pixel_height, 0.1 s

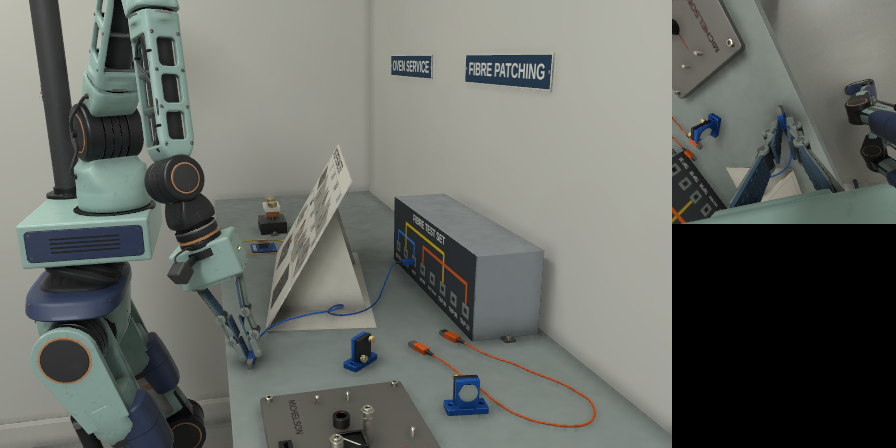R -144 434 866, 33 94 0, -94 33 0, 10. Base. Camera 460, 0 27 96, 100 1 0

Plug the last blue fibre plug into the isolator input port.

R249344026500503513498 B500500500
